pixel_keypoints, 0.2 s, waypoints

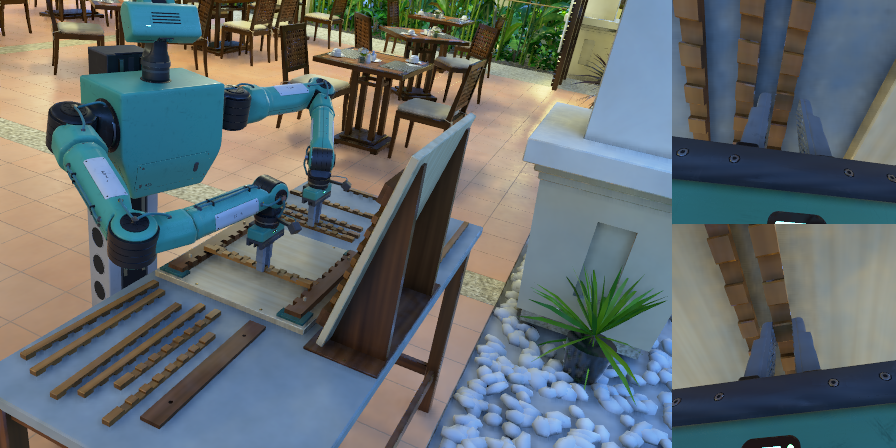R -191 107 1607, -13 90 42, -43 33 -84, 17. L -72 -11 1960, -13 90 43, -43 34 -84, 26. Base. Camera 863, 13 -90 -43

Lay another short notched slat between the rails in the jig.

R429502501429559499423566504 L480448503472502503479495503 B500500500
